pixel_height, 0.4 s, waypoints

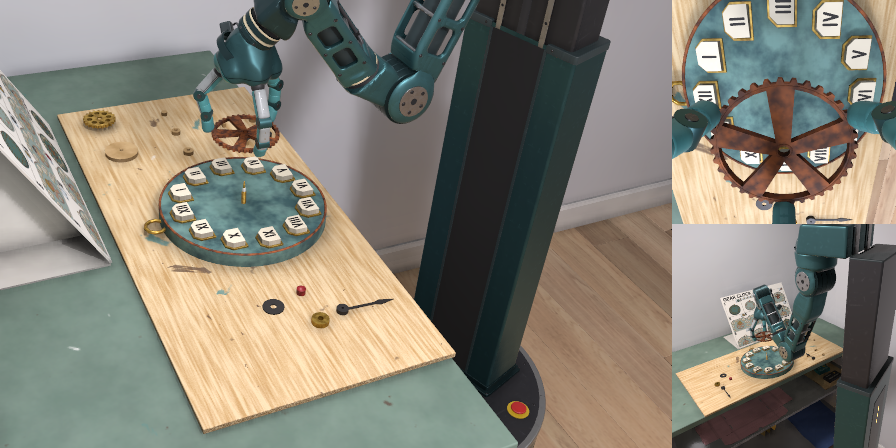R -74 718 1190, 0 100 0, 100 0 -8, 96, tips 0 -57 153, 49 28 152, -48 28 152. Base. Camera 889, 5 60 80, 100 -9 0

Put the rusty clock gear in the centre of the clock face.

R244165103500500500485t500509500i485493499m515492499 B500500500
